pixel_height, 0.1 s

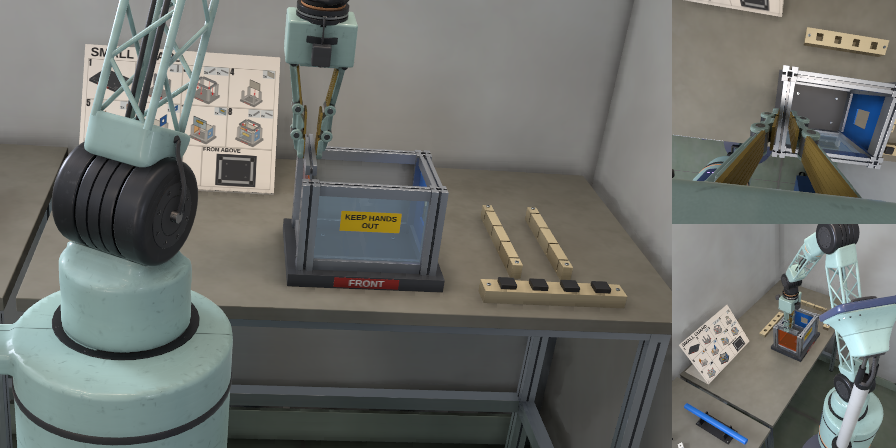R 14 653 1662, 0 100 5, 100 0 8, 19. Base. Camera 888, 4 44 90, 100 -9 0

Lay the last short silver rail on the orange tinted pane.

R309144232500500500481 B500500500
